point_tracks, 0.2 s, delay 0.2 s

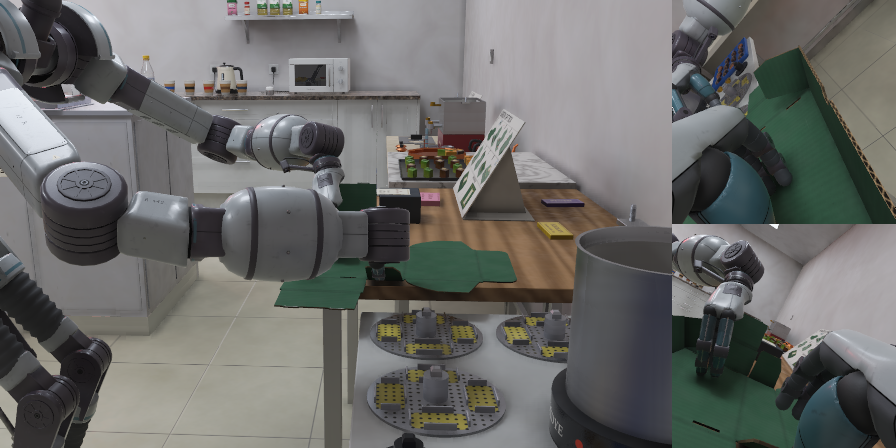R 90 68 1298, 4 63 77, 23 -76 61, 44, tips 21 25 153, 30 90 154, 6 90 155. L -2 46 1507, 23 95 22, -1 -22 97, 44, tips 22 -26 153, 30 -90 154, 6 -90 154. Base. Camera 492, -1 -97 -25
0: (382.4, 218.2, 1.205)
1: (378.5, 271.3, 1.278)
2: (384.6, 245.0, 1.317)
3: (0.021, 0.025, 0.153)
4: (0.030, 0.090, 0.154)
5: (0.006, 0.090, 0.155)
10: (321.4, 192.4, 1.481)
11: (333.9, 240.1, 1.538)
12: (334.1, 247.3, 1.476)
13: (0.022, -0.026, 0.153)
14: (0.030, -0.090, 0.154)
15: (0.006, -0.090, 0.154)
base: (0.000, 0.000, 0.000)

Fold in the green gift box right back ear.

0: (390.1, 199.8, 1.240)
1: (381.8, 251.8, 1.314)
2: (391.3, 228.2, 1.352)
3: (0.022, 0.027, 0.154)
4: (0.030, 0.090, 0.155)
10: (321.9, 200.1, 1.488)
11: (333.9, 247.8, 1.544)
12: (334.0, 254.9, 1.481)
13: (0.029, -0.025, 0.154)
14: (0.030, -0.091, 0.155)
15: (0.006, -0.090, 0.155)
